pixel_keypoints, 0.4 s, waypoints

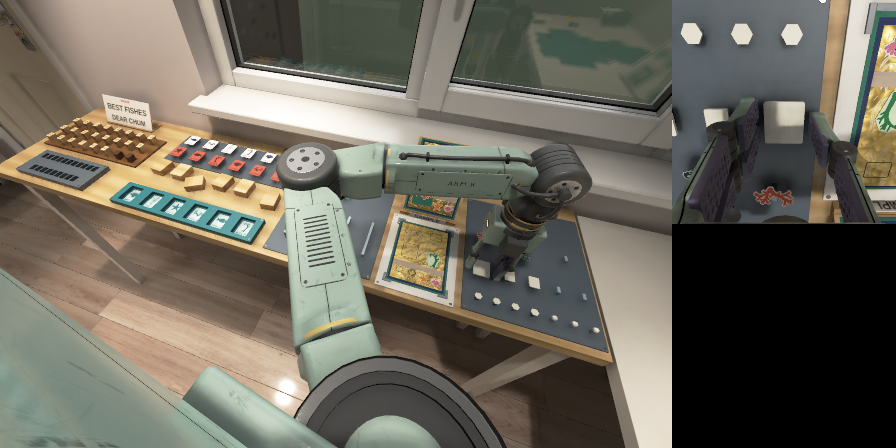R 317 87 595, 0 64 77, -95 -25 20, 42. Base. Camera 545, 0 -64 -77

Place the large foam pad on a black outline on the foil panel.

R674507501659564502633554499 B500500500
